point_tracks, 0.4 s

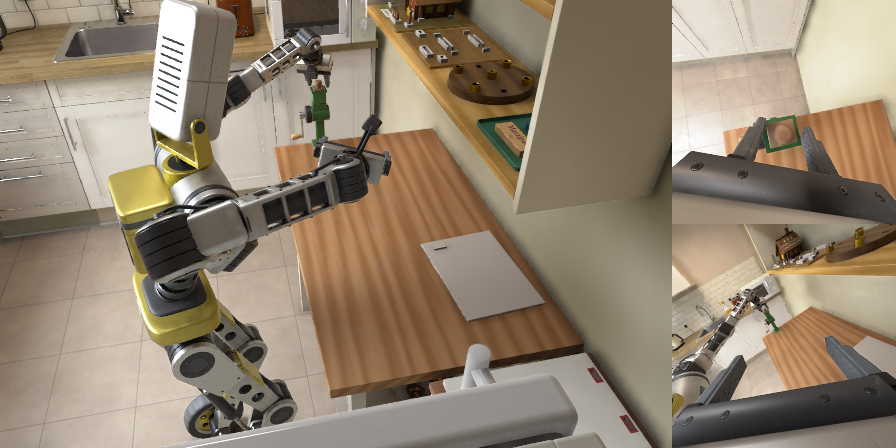R 36 -143 1093, 9 -36 93, 97 24 0, 110. L -58 -473 1889, 12 38 92, 98 11 -17, 50. Base. Camera 1854, -2 -79 -62
0: (349.5, 165.1, 0.981)
1: (321.0, 141.0, 1.093)
2: (386.3, 156.8, 1.093)
10: (312.1, 58.2, 1.779)
11: (327.9, 82.2, 1.883)
12: (307.4, 80.8, 1.895)
base: (0.000, 0.000, 0.000)

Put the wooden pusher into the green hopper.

10: (308.3, 53.9, 1.735)
11: (324.7, 78.9, 1.839)
12: (303.9, 77.4, 1.851)
